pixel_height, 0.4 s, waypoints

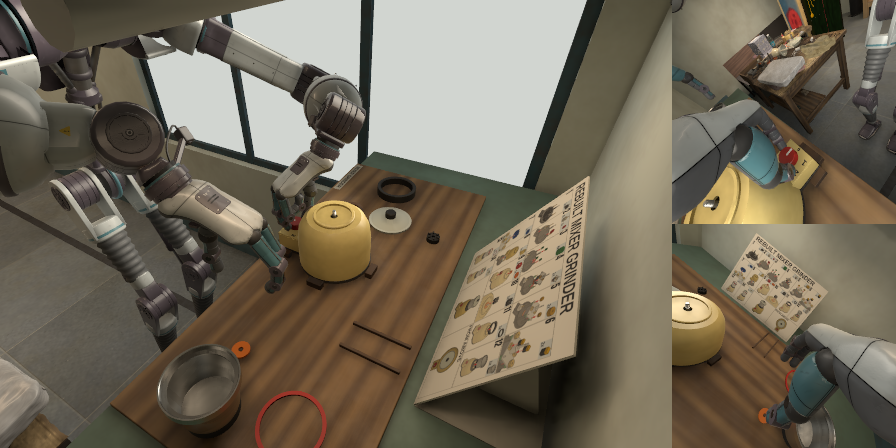R -155 432 429, 1 100 1, 94 0 -33, 85, tips 22 5 153, 34 111 155, 9 110 155. L -99 533 694, 0 100 1, 79 -1 61, 14, tips 23 -35 153, 23 -84 155, 8 -55 80. Base. Camera 629, -1 62 78, 100 2 0

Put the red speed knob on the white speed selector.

R244269196500500500501t500500500i500500500m500500500 L296220089500500500486t501494499i501506499m500500500 B500500500
